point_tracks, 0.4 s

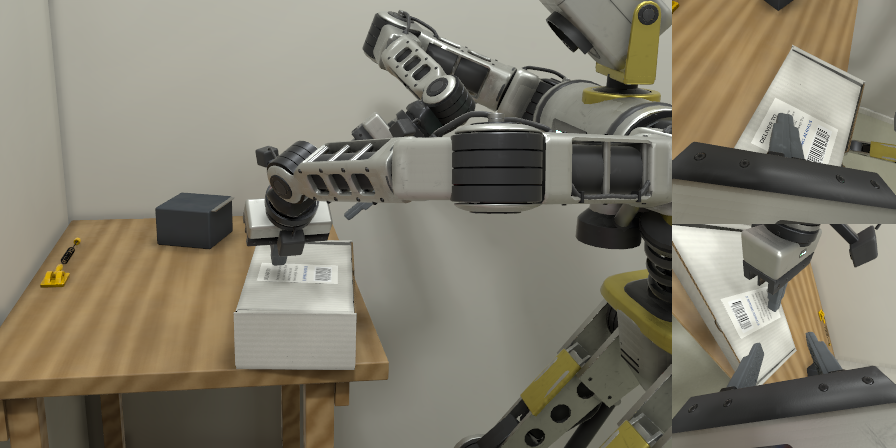R 1 -44 1170, -77 63 14, -64 -76 -14, 60. L -82 46 1149, -18 52 83, 97 -7 24, 0. Base. Camera 485, 1 -96 -29
0: (399.6, 140.6, 1.154)
1: (353.3, 213.5, 1.176)
2: (318.4, 172.1, 1.165)
10: (288.4, 210.0, 1.049)
11: (284.7, 254.1, 1.151)
12: (271.1, 255.2, 1.147)
base: (0.000, 0.000, 0.000)

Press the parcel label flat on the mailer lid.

0: (362.9, 90.7, 1.211)
1: (327.7, 166.4, 1.219)
2: (289.9, 130.4, 1.220)
10: (280.9, 219.7, 1.053)
11: (277.9, 262.7, 1.155)
12: (264.1, 263.8, 1.150)
